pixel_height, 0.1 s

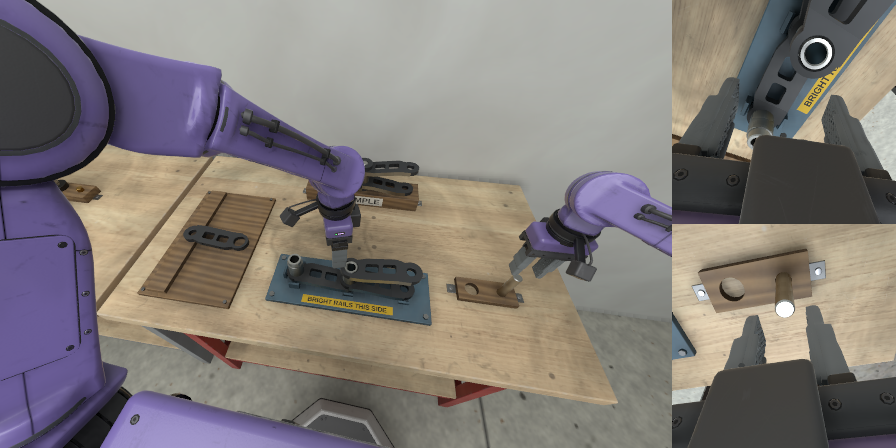R 409 484 283, 1 100 -1, 99 -1 -15, 38. L 1 471 332, 1 100 0, 15 0 -99, 74. Base. Head 11 50. Camera 602, 0 76 64, 100 0 0

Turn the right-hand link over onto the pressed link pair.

R527268118 L319243126500453501500
